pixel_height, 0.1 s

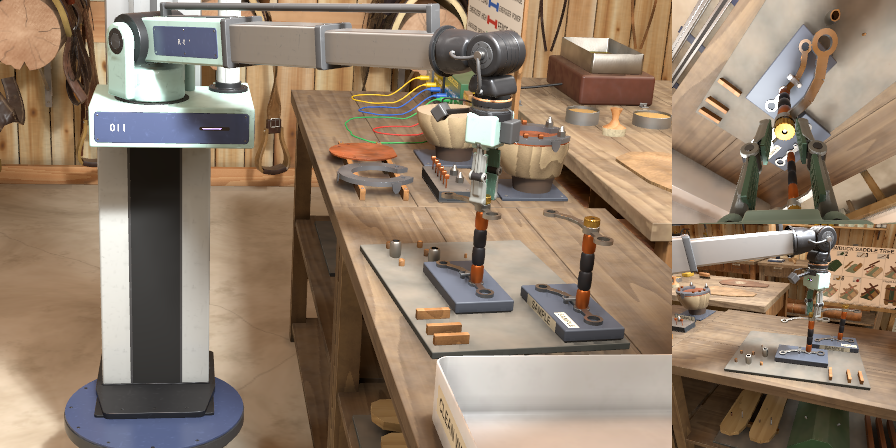R 264 517 1748, 0 100 0, 56 0 83, 28. Camera 713, 1 32 95, 100 -4 0

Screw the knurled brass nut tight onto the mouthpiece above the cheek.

R483192196500500500504
